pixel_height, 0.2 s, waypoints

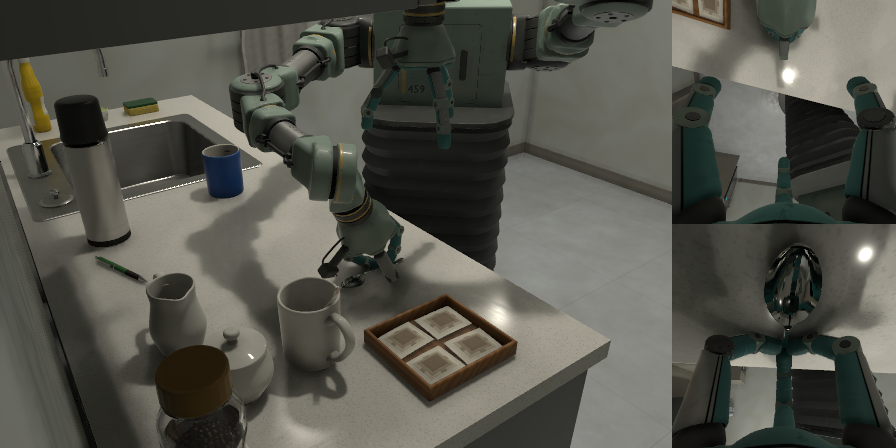R 69 501 797, 35 87 36, -31 -25 92, 4, tips 0 -11 132, 9 7 133, -6 4 133. L 121 277 854, 0 100 0, -98 0 21, 142, tips 0 82 147, 71 -41 147, -71 -41 147. Camera 505, -1 47 88, 100 3 0

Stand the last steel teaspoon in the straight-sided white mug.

R386265004500500500496t500504498i495496496m503498496 L418123228
